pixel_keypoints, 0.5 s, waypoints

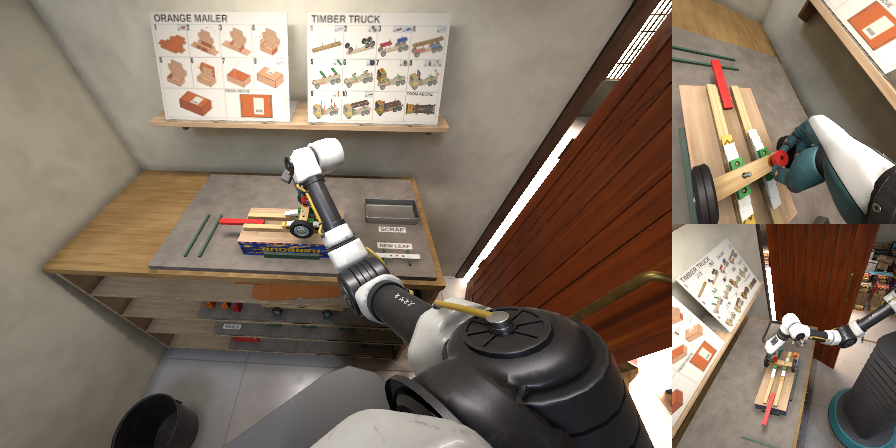R -97 -81 773, 1 69 72, -61 -57 55, 9, tips 15 30 124, 15 64 125, 7 44 66, -10 40 58, -21 40 53. Base. Head -33 46. Camera 689, 0 -69 -72

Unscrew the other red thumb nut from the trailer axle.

R464412499474460510462461486t500498500i499502500m500500499r500501500l500500500 B500500500
